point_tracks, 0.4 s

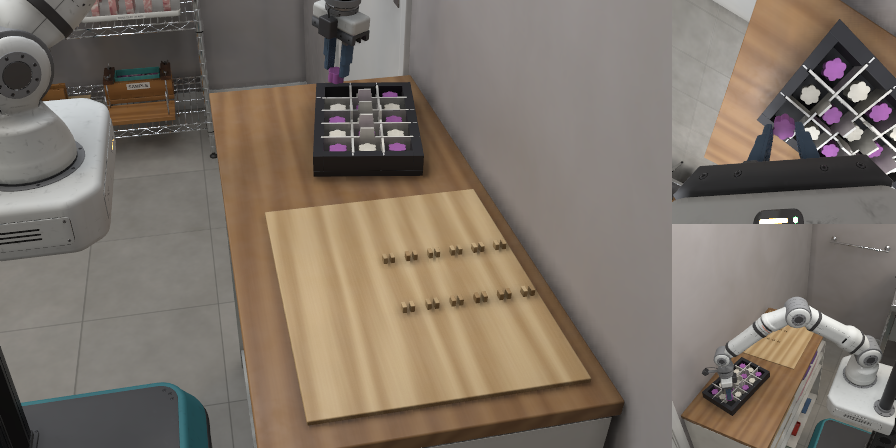R 2 -312 1534, -8 77 64, 70 50 -51, 31. Base. Camera 723, -1 -82 -57
0: (340.8, 8.6, 1.457)
1: (327.0, 60.6, 1.547)
2: (345.1, 70.8, 1.521)
base: (0.000, 0.000, 0.000)

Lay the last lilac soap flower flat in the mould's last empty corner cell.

0: (340.3, 14.4, 1.463)
1: (327.2, 66.2, 1.551)
2: (343.8, 75.7, 1.527)
